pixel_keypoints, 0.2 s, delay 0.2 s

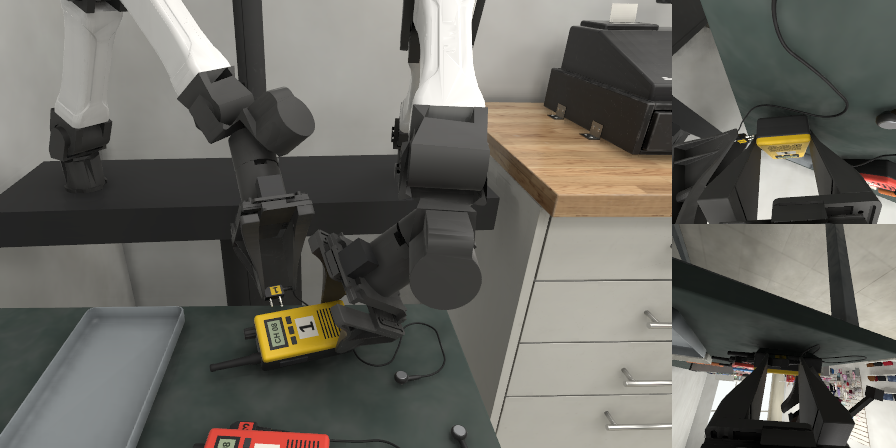R -76 79 603, 26 92 -30, 92 -15 35, 37. L 2 118 554, -73 58 37, 29 75 -59, 58. Camera 393, 2 -89 -46

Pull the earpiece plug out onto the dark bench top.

R411472496410605503445595495 L571543552509676514493617524
